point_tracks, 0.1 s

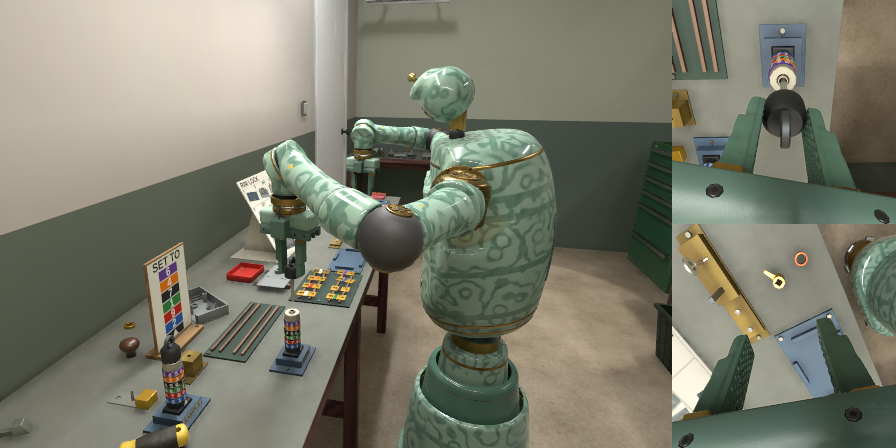R 94 -116 1563, -1 95 30, 88 15 -45, 50. L -89 89 868, 0 95 31, 89 14 -44, 30. Base. Camera 558, 0 -95 -30
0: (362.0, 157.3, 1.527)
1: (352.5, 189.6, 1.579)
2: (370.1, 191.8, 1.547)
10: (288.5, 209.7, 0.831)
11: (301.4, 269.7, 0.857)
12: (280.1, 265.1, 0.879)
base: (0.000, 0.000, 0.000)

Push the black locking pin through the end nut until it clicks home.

0: (362.1, 157.3, 1.527)
1: (352.5, 189.5, 1.579)
2: (370.2, 191.8, 1.547)
10: (288.5, 211.7, 0.831)
11: (294.9, 270.2, 0.864)
12: (286.4, 268.4, 0.873)
